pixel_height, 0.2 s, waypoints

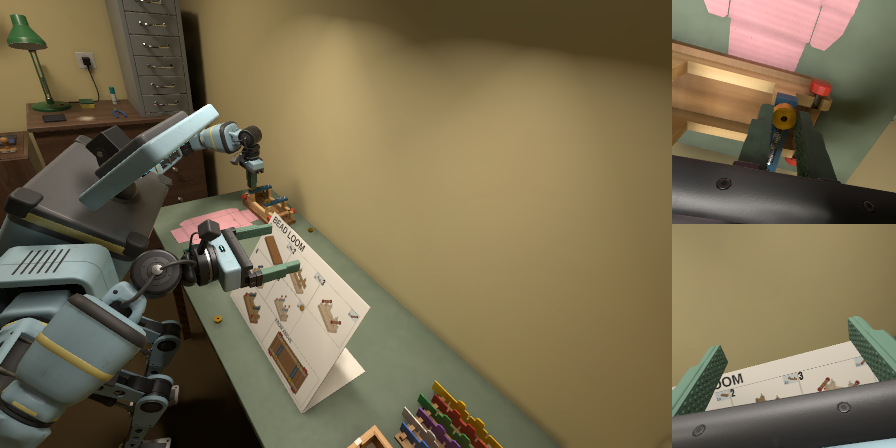R -67 388 493, 83 7 55, 55 3 -83, 110. L -282 648 1225, 0 100 0, -69 -1 73, 21. Base. Camera 770, 6 55 83, 99 -11 0

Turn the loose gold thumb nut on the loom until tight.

R278246383500500500500 L251184121500557500490 B500500500
